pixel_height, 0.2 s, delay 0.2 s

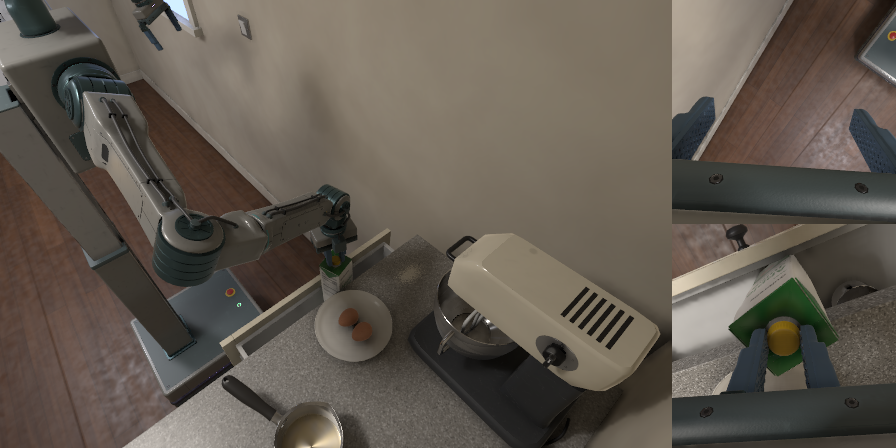R -37 814 621, 0 100 -2, 92 1 39, 26. L -625 514 1409, 26 96 10, -37 19 -91, 110. Camera 1053, -3 74 68, 100 4 0

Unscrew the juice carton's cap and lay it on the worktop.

R334259234501433502475 L168036540500500500500
